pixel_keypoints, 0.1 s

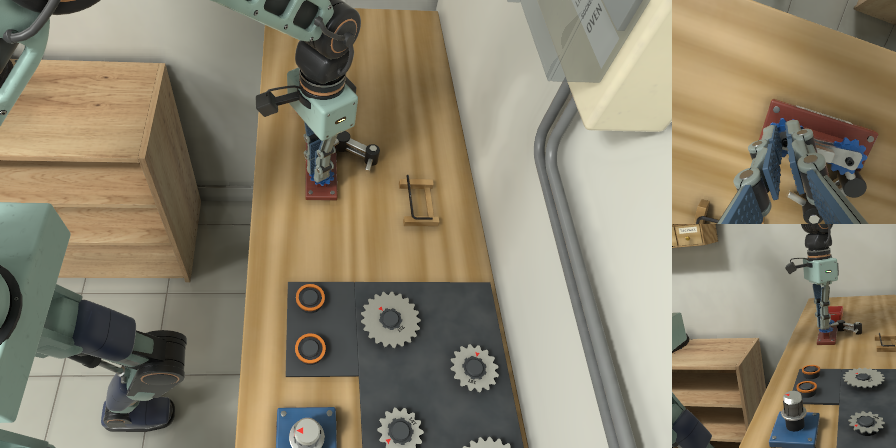R -29 -95 899, -6 54 84, -57 -71 42, 9. Base. Camera 769, 6 -55 -84

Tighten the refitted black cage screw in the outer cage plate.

R484336501487426497476400504 B500500500
